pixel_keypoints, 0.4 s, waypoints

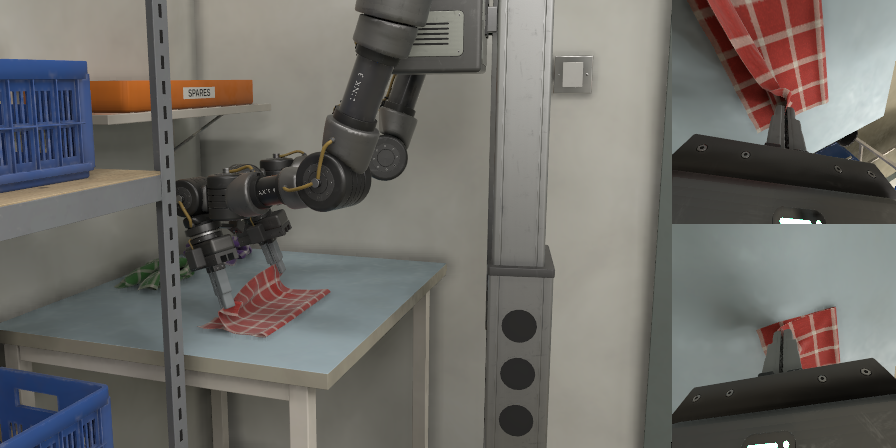R -127 96 1713, 34 91 24, 90 -24 -37, 2. L -206 147 1467, 30 95 1, 58 -17 -80, 2. Base. Camera 1236, -1 -98 -18

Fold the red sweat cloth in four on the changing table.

R442461490452541490463538489 L390501485410594486403594489
